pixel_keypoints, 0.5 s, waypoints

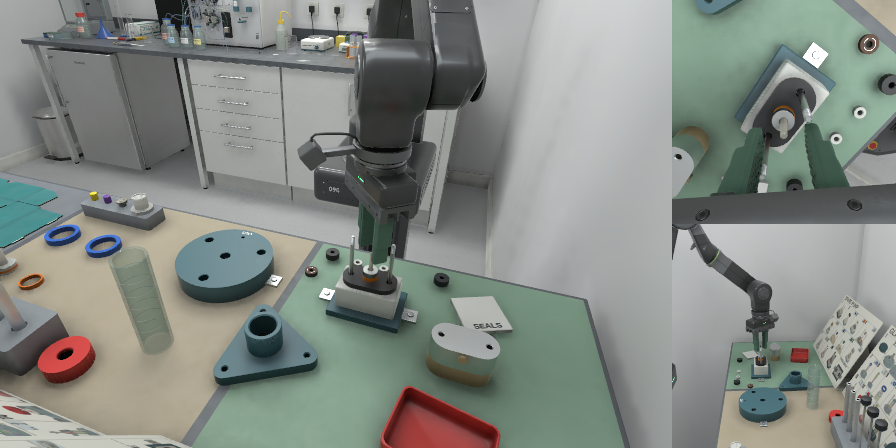R 51 30 534, -2 84 54, -35 -51 78, 33. Base. Camera 1279, 2 -84 -54

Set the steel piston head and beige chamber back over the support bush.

R578384392593544379541494429
